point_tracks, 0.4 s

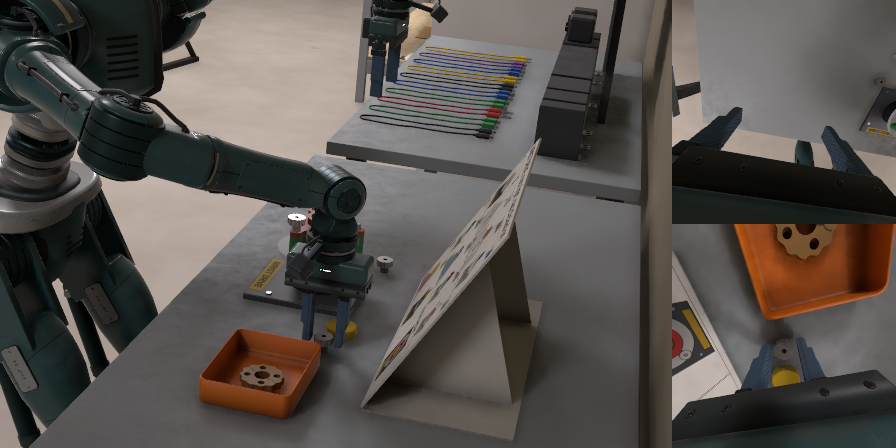R -17 152 1511, -9 92 37, -96 -17 21, 35. L 86 -253 1967, -8 93 37, -27 33 -90, 110. Base. Camera 1540, 8 -93 -37
0: (330.2, 253.5, 1.467)
1: (342.0, 337.2, 1.506)
2: (303.9, 329.5, 1.517)
10: (389.7, 14.5, 1.923)
11: (374.7, 89.5, 1.908)
12: (391.3, 73.7, 2.026)
base: (0.000, 0.000, 0.000)

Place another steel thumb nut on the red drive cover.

0: (330.2, 253.3, 1.467)
1: (334.6, 335.5, 1.508)
2: (311.2, 330.8, 1.515)
10: (389.9, 14.4, 1.923)
11: (374.8, 89.4, 1.908)
12: (391.5, 73.6, 2.026)
